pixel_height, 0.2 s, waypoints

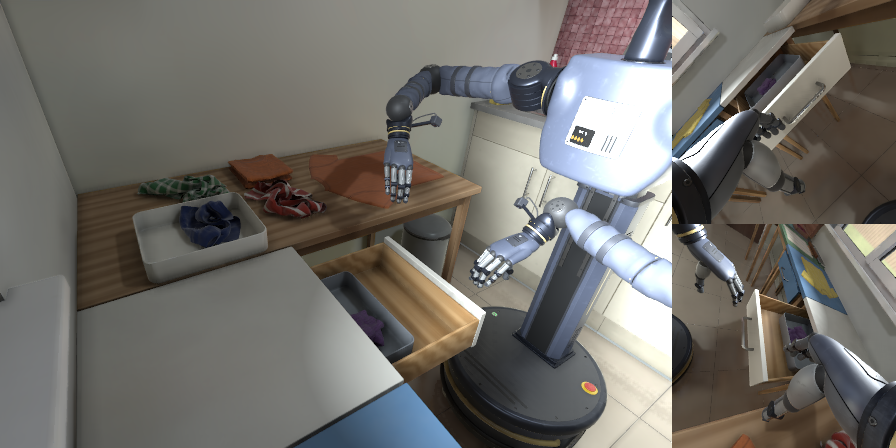R 191 443 914, 0 100 0, -4 0 -100, 95, tips 15 -8 124, 21 102 126, 4 102 126, -13 102 121, -28 101 104. L 409 590 723, -13 99 -4, 95 14 26, 85, tips 15 3 124, 21 -97 125, 4 -96 125, -13 -97 122, -27 -94 107. Base. Camera 677, 1 52 85, 100 -2 0

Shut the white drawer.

R400189234500500500499t500501500i500499500m500500500r500500500l500500500 L478278055498492506499t500500500m500500500r500500500l499497498 B500500500
